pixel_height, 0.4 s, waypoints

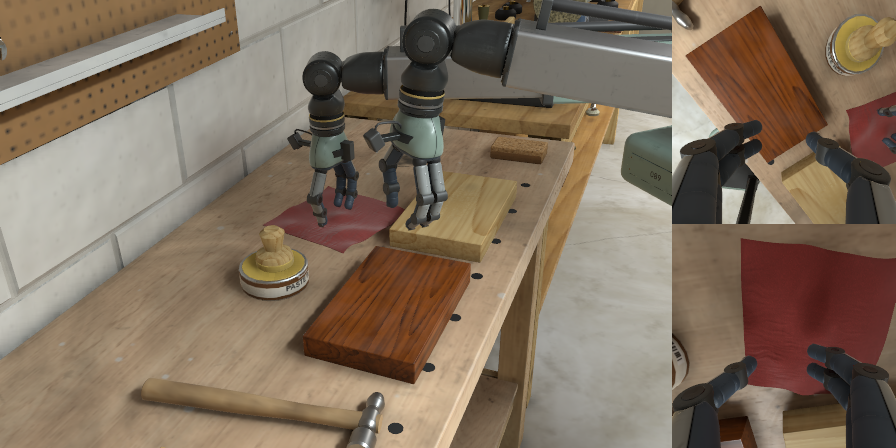R -34 569 1129, 1 100 2, 51 -2 86, 55, tips 0 -39 146, 12 33 147, -12 33 147. L 76 462 906, -13 99 2, -49 -8 87, 48, tips 0 33 146, 12 -32 147, -12 -32 147. Camera 615, -2 47 88, 100 5 0

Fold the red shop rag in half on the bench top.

R322209046502504500489t500505500i500498500m500499500 L405207154500500500501t500500500m500500500
